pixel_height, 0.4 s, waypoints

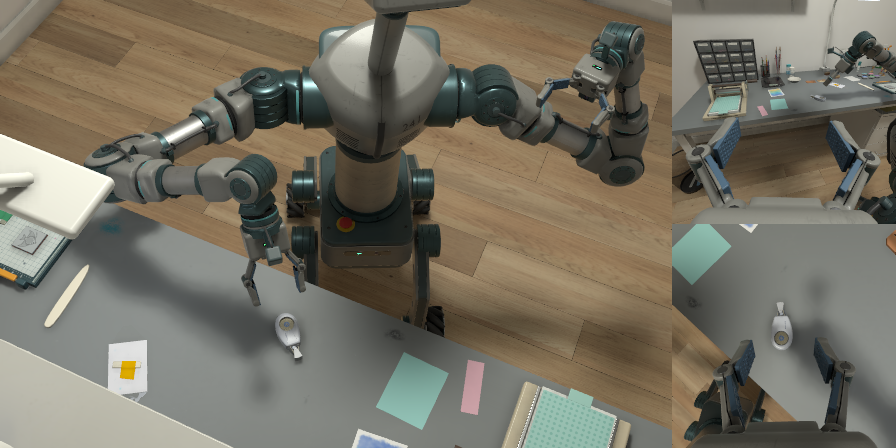R -97 1246 678, 17 86 -49, -94 0 -34, 70. L 418 1107 964, -60 7 -80, -79 5 60, 96. Base. Camera 1361, 0 84 55, 100 0 0

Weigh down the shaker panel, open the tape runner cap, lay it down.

R275290115500501499500 L562114255500500500500 B505510500
